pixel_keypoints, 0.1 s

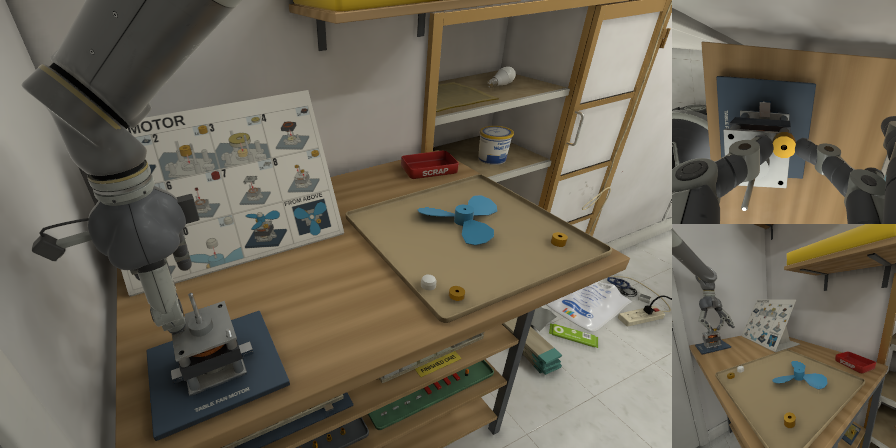R -218 111 542, 5 83 55, -44 -48 76, 21, tips 0 -23 175, 30 104 173, 0 21 178, -30 98 174. Base. Camera 488, -5 -84 -55

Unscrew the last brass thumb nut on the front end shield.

R308513501333642494339606506t500497500i500501500m500502500r500505499 B500500500
